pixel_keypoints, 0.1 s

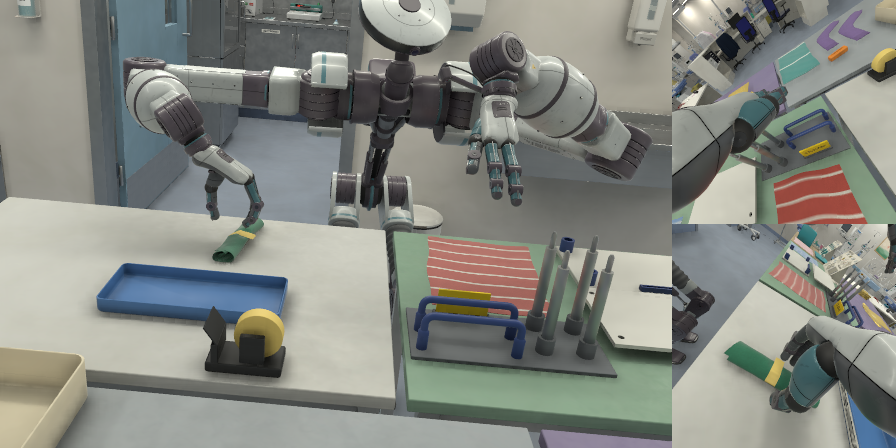R -242 -21 1482, -8 92 39, 98 14 -14, 60, tips 21 17 153, 29 98 155, 6 98 155. L 282 -73 1212, -8 92 39, -7 -40 92, 35, tips 72 -128 92, 38 -177 119, 6 -189 125. Base. Camera 1459, 8 -92 -39

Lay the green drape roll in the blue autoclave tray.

R398420505383488505412495505t500501500i500500500m500500500 L657350500642436498650448502t501500500i500500499m499500500 B500500500
